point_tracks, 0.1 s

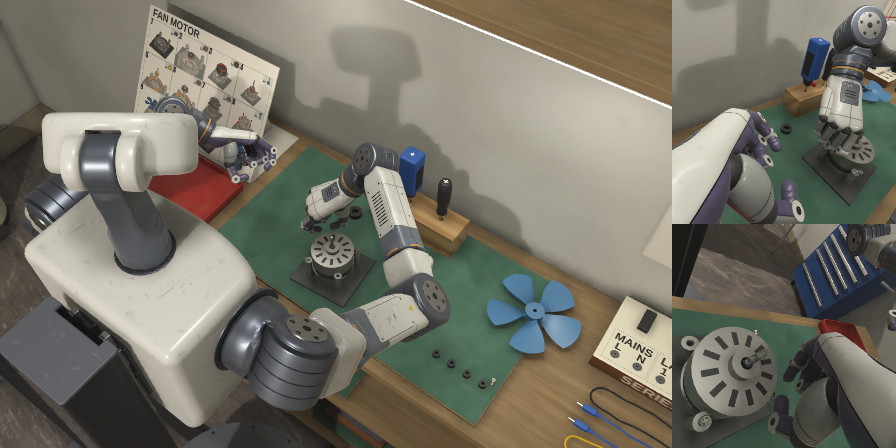R -22 12 1487, -1 53 85, -98 17 -12, 7, tips 17 31 107, 18 63 108, 6 43 74, -10 41 65, -22 40 58. L -166 -100 1462, 40 89 20, -84 45 -32, 22, tips 16 -21 106, 17 -72 108, 7 -43 74, -10 -40 66, -21 -39 60. Base. Camera 2085, -2 -60 -80
0: (324.6, 197.5, 1.386)
1: (330.7, 227.6, 1.489)
2: (318.7, 229.6, 1.486)
3: (0.017, 0.031, 0.107)
4: (0.018, 0.063, 0.108)
5: (0.006, 0.043, 0.074)
6: (-0.010, 0.041, 0.065)
7: (-0.022, 0.040, 0.058)
10: (233.4, 124.7, 1.438)
11: (249.1, 180.4, 1.455)
12: (266.2, 172.1, 1.469)
13: (0.016, -0.021, 0.106)
14: (0.017, -0.072, 0.108)
15: (0.007, -0.043, 0.074)
16: (-0.010, -0.040, 0.066)
17: (-0.021, -0.039, 0.060)
base: (0.000, 0.000, 0.000)

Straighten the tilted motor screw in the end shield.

0: (324.0, 192.6, 1.370)
1: (330.3, 223.8, 1.473)
2: (318.0, 224.7, 1.471)
6: (-0.010, 0.040, 0.066)
7: (-0.021, 0.039, 0.059)
10: (233.3, 124.7, 1.438)
11: (249.0, 180.5, 1.455)
12: (266.0, 172.1, 1.469)
14: (0.016, -0.073, 0.108)
15: (0.007, -0.044, 0.073)
17: (-0.022, -0.039, 0.060)
